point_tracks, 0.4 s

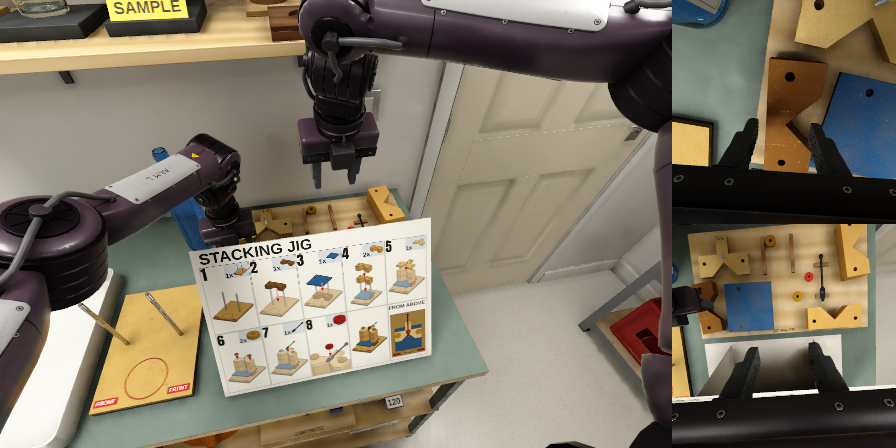R -2 -80 535, -5 48 88, 98 -15 13, 50. L -238 72 751, 0 69 73, 96 -22 20, 52. Base. Head -11 46. Camera 1512, 0 -69 -73
0: (337.5, 124.8, 0.430)
1: (313.8, 179.7, 0.530)
2: (353.1, 174.7, 0.540)
10: (224.9, 218.3, 0.664)
11: (252.7, 249.1, 0.759)
12: (222.8, 256.0, 0.744)
base: (0.000, 0.000, 0.000)
head: (-0.199, 0.809)

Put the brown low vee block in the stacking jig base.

0: (337.4, 124.8, 0.430)
1: (313.8, 179.7, 0.531)
2: (353.1, 174.7, 0.540)
10: (224.5, 219.1, 0.664)
11: (252.3, 249.9, 0.758)
12: (222.4, 256.8, 0.744)
